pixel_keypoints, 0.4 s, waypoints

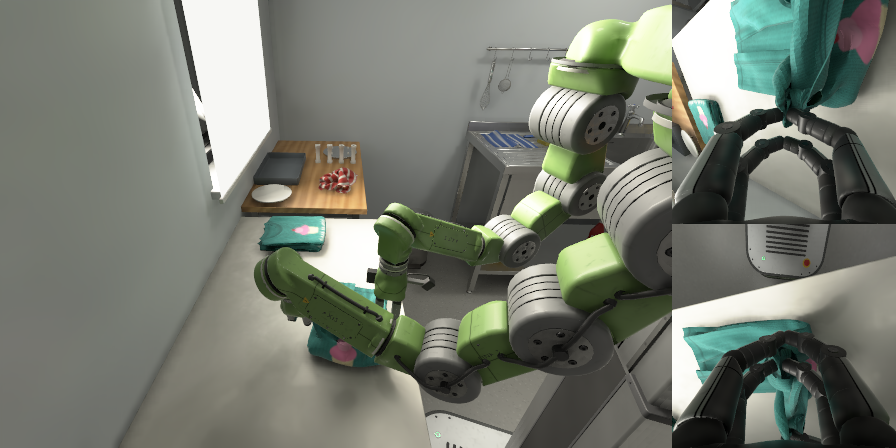R 118 219 765, -1 85 53, -21 51 -83, 0, tips 18 -3 146, 18 6 147, -18 4 145, -18 -13 146. L -71 199 796, 10 44 89, -19 89 -42, 0, tips 18 9 144, 18 -7 143, -18 -5 142, -18 5 142. Base. Camera 711, 1 -85 -53

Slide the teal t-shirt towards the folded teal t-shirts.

R554558672550605658549613661t500529480i500458467m500462471r500540474 L478563689482598654483591651t500476486i500532479m500530480r500470480 B500500500
